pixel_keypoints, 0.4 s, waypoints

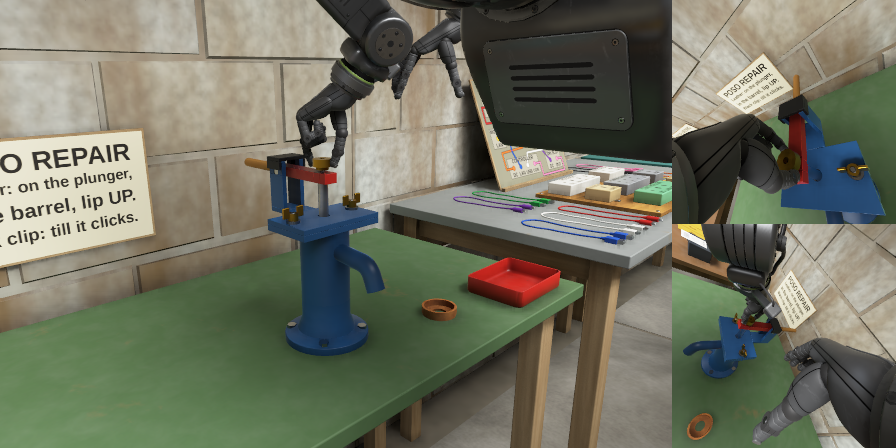R 152 -217 847, 1 96 27, -99 -3 15, 81, tips 13 -10 103, 18 89 104, 3 90 105, -11 90 102, -24 88 86. L -20 -99 788, 2 96 28, 93 8 -35, 13, tips 12 -22 104, 13 -58 105, 6 -37 53, -8 -36 47, -18 -35 42. Base. Camera 414, -2 -96 -27

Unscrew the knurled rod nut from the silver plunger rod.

R592186499621302499559303499t500500500i500500500m500500500r500500500l500500500 L483282500495403495475401504t500503500i500497500m500500500r500501501l500500500 B500500500
